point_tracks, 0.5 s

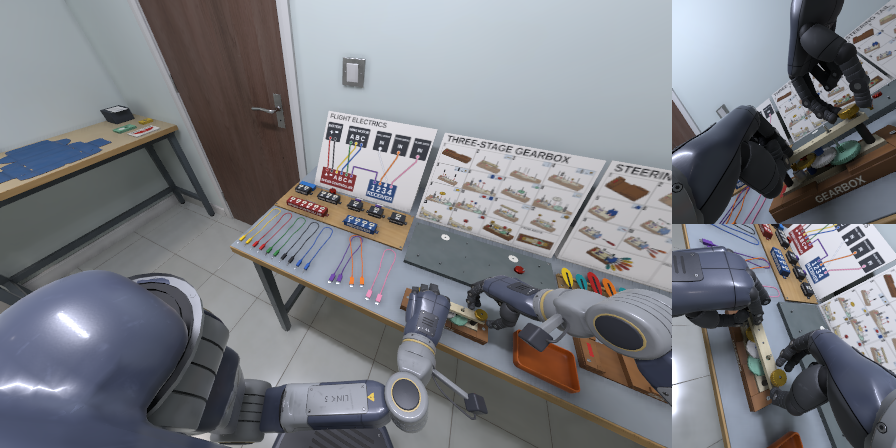R 327 198 498, 1 72 70, -30 -66 68, 30, tips 14 24 124, 24 69 125, 6 69 125, -10 41 61, -21 40 56. L 232 177 534, 35 -3 94, -28 95 14, 0, tips 21 -44 80, 18 -47 124, 6 -43 74, -10 -40 66, -22 -38 60. Base. Camera 573, 0 -71 -70
0: (511.0, 283.8, 0.414)
1: (490.8, 323.1, 0.481)
2: (473.8, 301.9, 0.515)
3: (0.014, 0.024, 0.124)
4: (0.024, 0.069, 0.125)
5: (0.006, 0.069, 0.125)
6: (-0.010, 0.041, 0.061)
7: (-0.021, 0.040, 0.056)
10: (435.8, 319.0, 0.422)
11: (430.9, 300.9, 0.536)
12: (433.8, 293.4, 0.533)
13: (0.021, -0.044, 0.080)
14: (0.018, -0.047, 0.124)
15: (0.006, -0.043, 0.074)
16: (-0.010, -0.040, 0.066)
17: (-0.022, -0.038, 0.060)
base: (0.000, 0.000, 0.000)

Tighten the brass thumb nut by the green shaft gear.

0: (511.1, 283.4, 0.415)
1: (489.8, 321.2, 0.484)
2: (473.6, 302.4, 0.514)
3: (0.015, 0.028, 0.124)
4: (0.024, 0.065, 0.125)
5: (0.006, 0.065, 0.125)
6: (-0.010, 0.039, 0.065)
7: (-0.021, 0.039, 0.059)
10: (434.8, 319.6, 0.428)
11: (429.6, 302.0, 0.542)
12: (432.4, 294.5, 0.539)
13: (0.021, -0.044, 0.081)
14: (0.019, -0.036, 0.119)
15: (0.006, -0.043, 0.075)
16: (-0.010, -0.041, 0.066)
17: (-0.022, -0.039, 0.061)
